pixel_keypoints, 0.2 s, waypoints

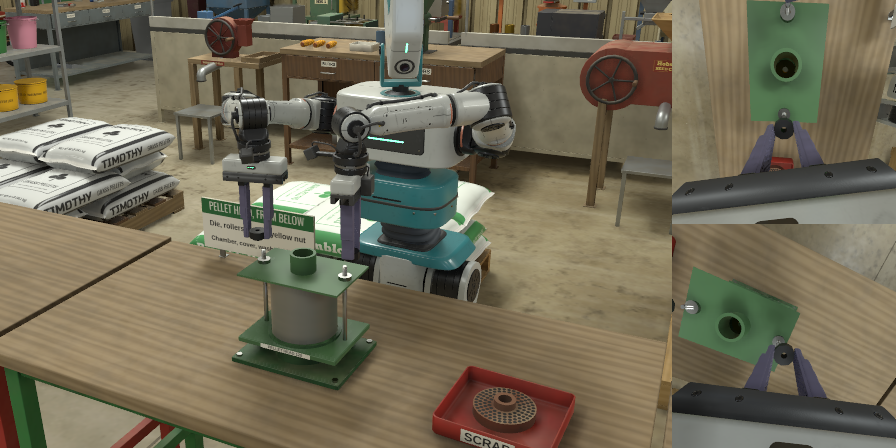R -169 16 1607, 0 93 37, -98 -8 20, 34. L 30 51 1513, 1 93 37, 28 -36 89, 34. Base. Camera 879, -1 -93 -37

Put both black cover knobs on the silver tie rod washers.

R424438498431517501422516496 L508458506509537496506544516 B500500500
